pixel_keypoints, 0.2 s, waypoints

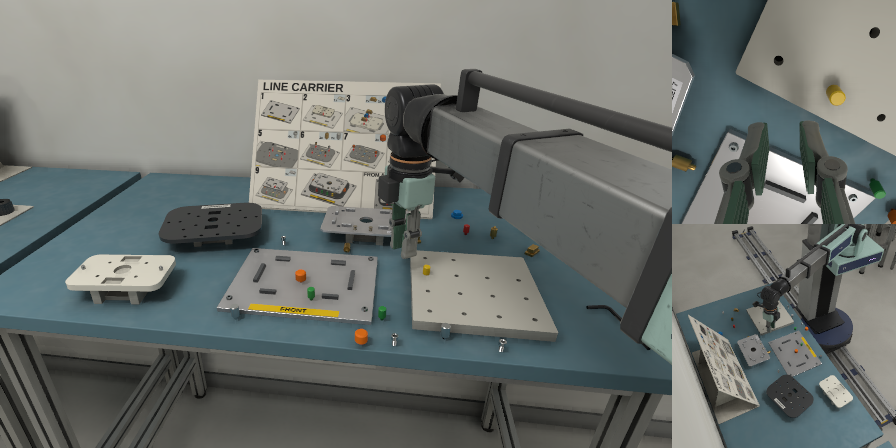R 116 35 734, 0 89 46, 40 42 -81, 23. Base. Camera 1279, 0 -89 -46

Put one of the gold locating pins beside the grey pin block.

R547421533534510527555524535 B500500500
